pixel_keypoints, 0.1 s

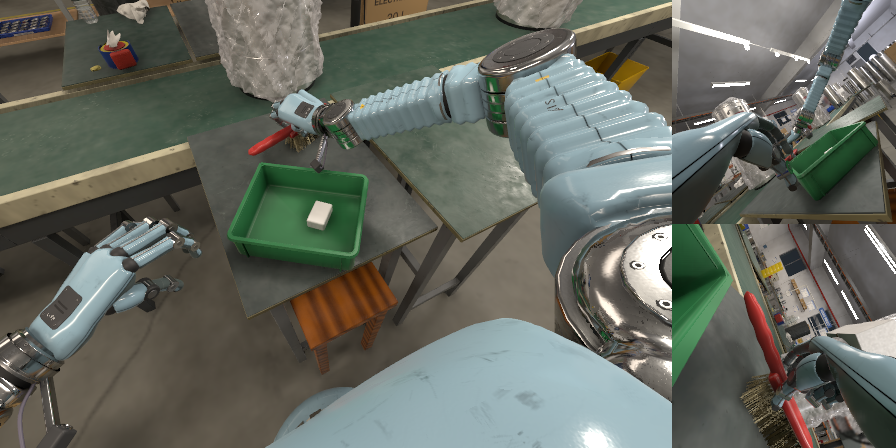R -103 -250 745, 9 9 99, -81 -57 12, 32, tips 17 66 127, 26 114 128, 7 114 127, -10 65 57, -22 62 50. L -234 67 431, 34 10 94, -40 91 5, 41, tips 16 -60 127, 25 -118 128, 7 -118 127, -11 -118 123, -28 -122 106. Camera 1299, 0 -58 -82

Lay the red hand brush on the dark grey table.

R447321500465361501454350499t501515497i498486497m499487495r500500500l501500500 L248573498333594497348539498t500500500i500500500m500499499r500501500l500500500
